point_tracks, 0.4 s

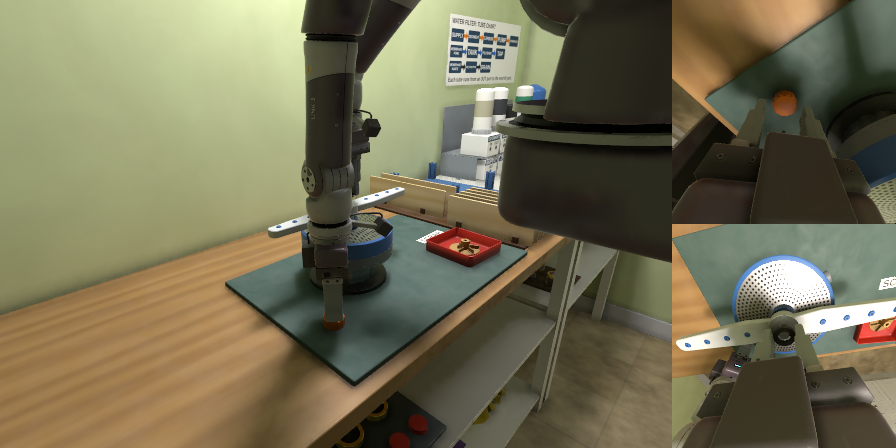R 19 -67 737, 3 93 37, 74 -27 62, 31. L -4 136 623, 4 93 36, -4 -35 93, 50. Base. Camera 1266, -3 -93 -36
0: (342.9, 128.9, 0.693)
1: (335.2, 192.4, 0.722)
2: (353.3, 187.0, 0.753)
10: (329.5, 238.2, 0.581)
11: (331.8, 291.9, 0.656)
12: (333.0, 314.9, 0.590)
base: (0.000, 0.000, 0.000)

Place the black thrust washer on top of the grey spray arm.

0: (342.8, 134.8, 0.698)
1: (337.0, 197.2, 0.729)
2: (351.5, 192.7, 0.754)
10: (329.5, 238.3, 0.580)
11: (331.9, 291.9, 0.656)
12: (333.1, 314.9, 0.590)
